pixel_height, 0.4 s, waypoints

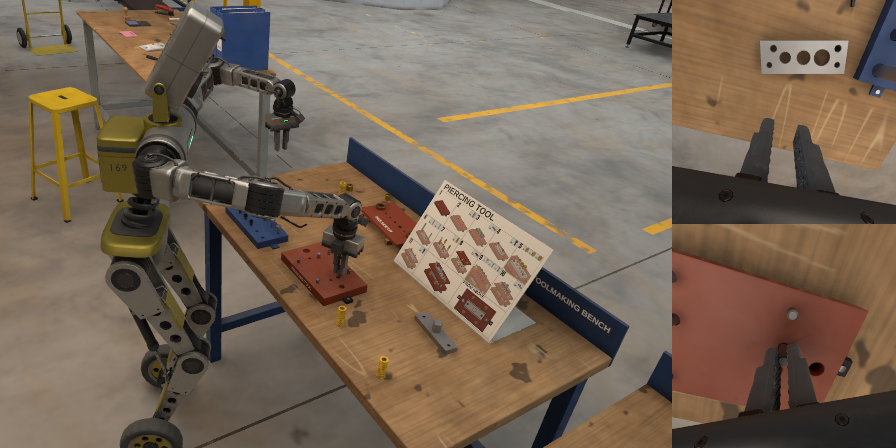R 112 975 1371, 0 100 0, 89 0 -46, 9. L -109 842 1899, 0 100 0, -82 0 -57, 21. Base. Camera 1032, 5 51 86, 99 -10 0

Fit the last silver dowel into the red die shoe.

R338271047499500500491 L280146190 B500500500
